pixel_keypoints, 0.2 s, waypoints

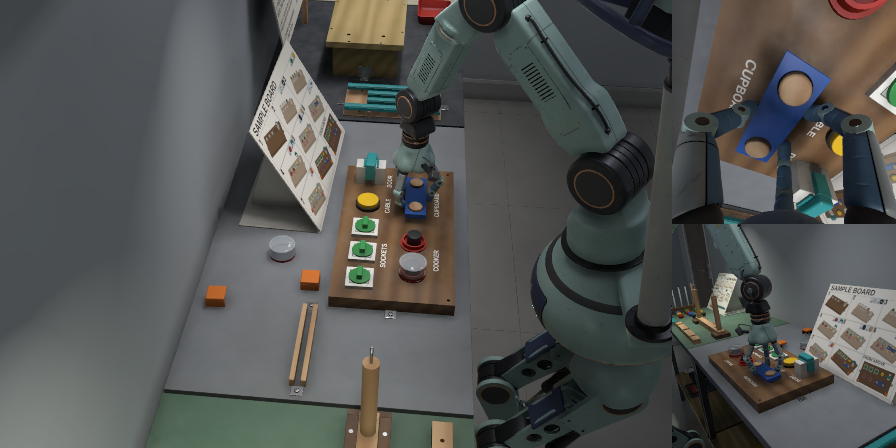R 174 -68 1906, 0 76 65, -99 -7 7, 56, tips 0 -41 147, 27 17 146, -29 17 146. Base. Camera 1982, 0 -77 -64

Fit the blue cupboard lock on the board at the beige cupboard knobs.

R577395502586459502560457501t500516497i498488498m500491499
